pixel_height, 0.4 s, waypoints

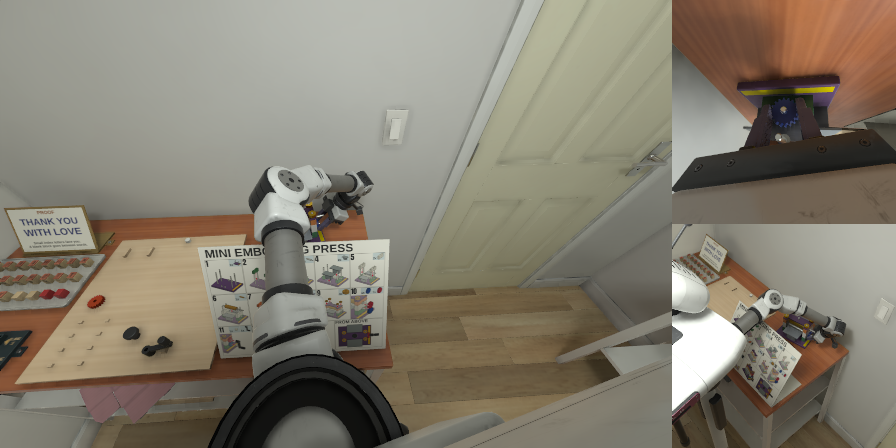R -65 608 593, -64 77 -4, 29 20 -94, 33. Base. Head -15 46. Camera 655, 0 72 70, 100 0 0

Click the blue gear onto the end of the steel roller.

R315224043498497502489 B500500501 E501500
